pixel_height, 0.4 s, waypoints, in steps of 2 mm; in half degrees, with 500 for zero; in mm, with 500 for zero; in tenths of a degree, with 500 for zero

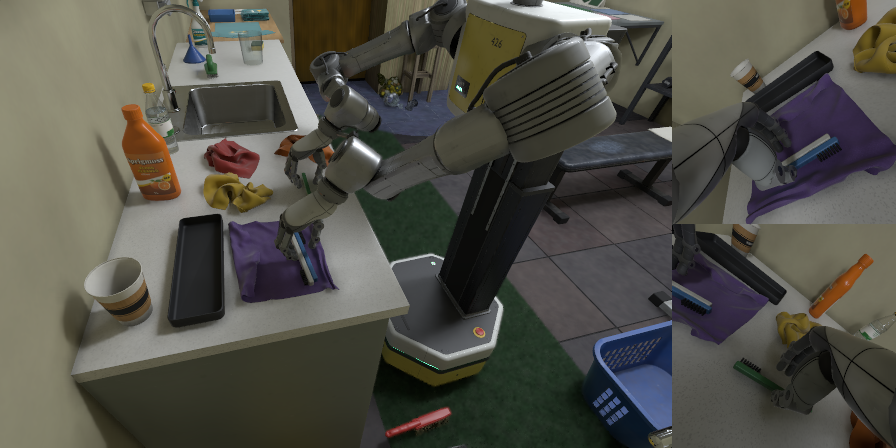R -65 550 804, 0 100 0, -98 0 -21, 30, tips 15 27 134, 25 74 136, 6 74 135, -11 74 131. L -61 549 549, 0 100 0, 93 0 36, 30, tips 15 -28 134, 25 -73 135, 6 -74 135, -11 -74 131. Base. Camera 1505, 2 66 75, 100 -3 0

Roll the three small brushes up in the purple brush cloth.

R307187466500501499499t500500500i500500499m500500500r500500500 L301252467500500500501t500500500i500500500m500500501r500500500 B500500500
